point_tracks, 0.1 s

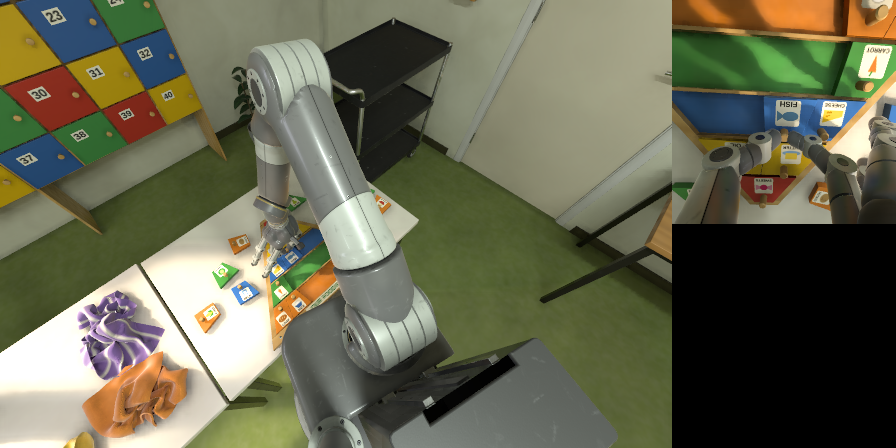R -176 85 997, -2 53 85, -72 59 -38, 6, tips 0 -16 175, 30 113 167, 0 14 177, -30 113 166. Base. Camera 945, 0 -53 -85
0: (280.4, 230.0, 0.895)
1: (288.1, 244.9, 1.002)
2: (282.4, 249.5, 0.992)
3: (0.000, -0.016, 0.175)
4: (0.030, 0.113, 0.167)
5: (0.000, 0.014, 0.177)
6: (-0.030, 0.113, 0.166)
base: (0.000, 0.000, 0.000)

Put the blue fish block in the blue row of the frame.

0: (279.3, 227.2, 0.880)
1: (286.7, 243.3, 0.985)
2: (282.2, 246.8, 0.978)
3: (0.000, 0.006, 0.166)
4: (0.030, 0.105, 0.172)
5: (0.000, -0.016, 0.162)
6: (-0.030, 0.105, 0.171)
